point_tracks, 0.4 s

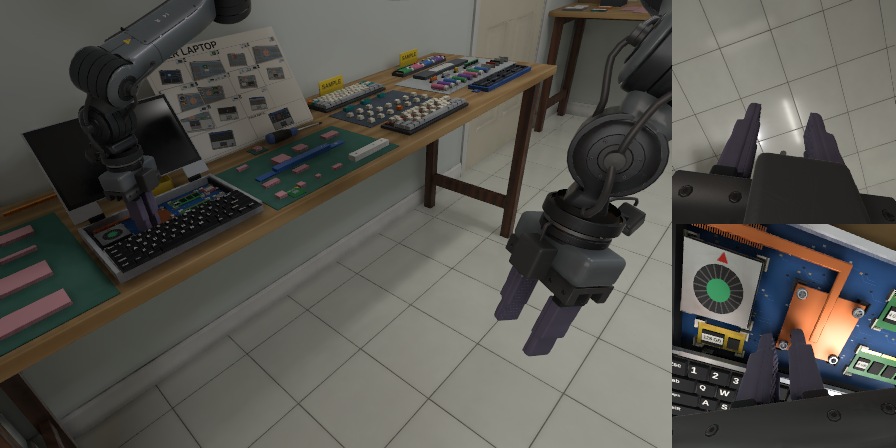R -371 -4 828, 8 83 55, 30 -55 78, 15. L 209 114 466, -17 86 48, -26 -51 82, 43. Base. Camera 446, -8 -83 -55
0: (125.8, 165.7, 0.762)
1: (141.5, 225.6, 0.814)
2: (153.0, 216.0, 0.842)
10: (570.2, 234.4, 0.408)
11: (505.7, 306.2, 0.492)
12: (541.3, 346.8, 0.441)
base: (0.000, 0.000, 0.000)

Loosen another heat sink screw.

0: (125.6, 165.8, 0.762)
1: (137.8, 223.0, 0.823)
2: (156.3, 218.4, 0.833)
10: (570.0, 234.4, 0.408)
11: (505.5, 306.2, 0.492)
12: (541.0, 346.8, 0.440)
